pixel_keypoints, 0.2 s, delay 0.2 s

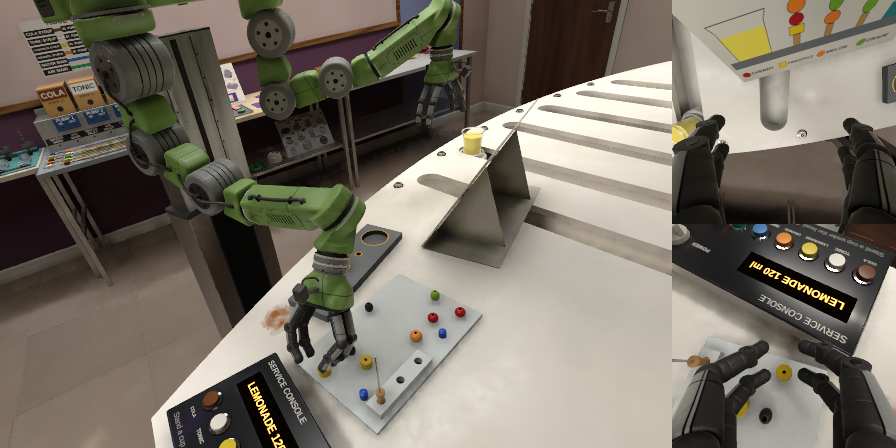R -33 228 656, -15 99 6, -87 -15 47, 32, tips 19 -24 146, 18 24 146, -18 24 146, -18 -24 146. L 303 -317 1103, 14 84 52, -78 42 -47, 126, tips 18 74 147, 18 -74 147, -18 -74 147, -18 74 147. Base. Camera 595, -14 -84 -52

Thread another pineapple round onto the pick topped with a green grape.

R491606513492712515470700511t500500500i500500500m500500500r500500499 L604270500 B500500500
